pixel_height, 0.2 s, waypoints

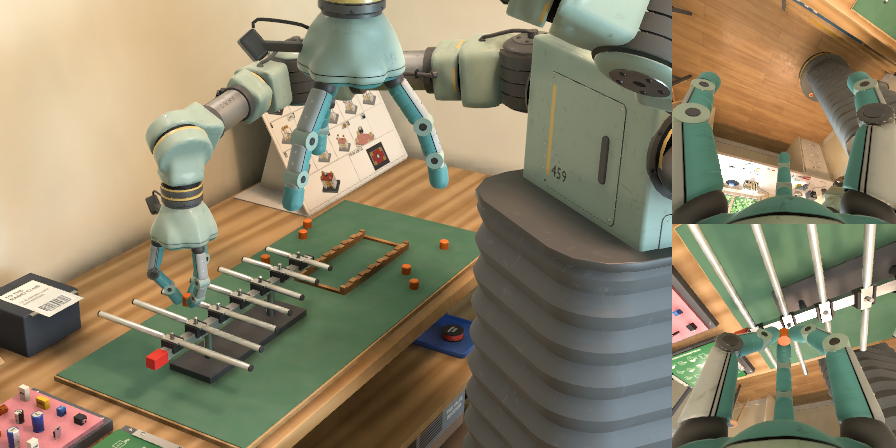R -212 761 1473, 1 100 0, 99 -1 12, 12, tips 0 -14 146, 13 7 146, -11 6 146. L 16 371 974, 0 100 0, -38 0 92, 142, tips 0 82 147, 71 -41 147, -71 -41 147. Base. Camera 906, 0 40 92, 100 -1 0

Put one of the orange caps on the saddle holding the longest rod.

R171308143499516500488t500508496i487493493m512493494 L349169535500500500500 B500500500
